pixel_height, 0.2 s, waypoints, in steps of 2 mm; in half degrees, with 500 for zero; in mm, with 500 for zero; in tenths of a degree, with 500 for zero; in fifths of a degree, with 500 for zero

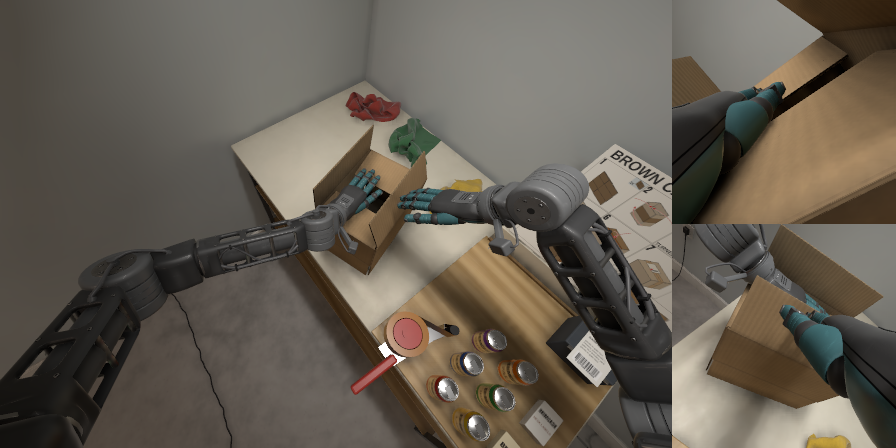R 218 510 250, 9 99 -9, -69 12 71, 30, tips 56 104 74, 27 144 97, 4 153 102, -18 145 97. L 65 658 403, 21 92 34, -48 40 -78, 29, tips 53 -105 74, 27 -144 96, 4 -154 101, -18 -145 97. Base. Head 10 62. Camera 1598, 0 88 47, 100 0 0

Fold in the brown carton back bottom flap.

R430231540500500500499t500500500i500500500m500500500r500501500 L357209465502500498498t503501500i500500500m501504505r500500499 B500500500
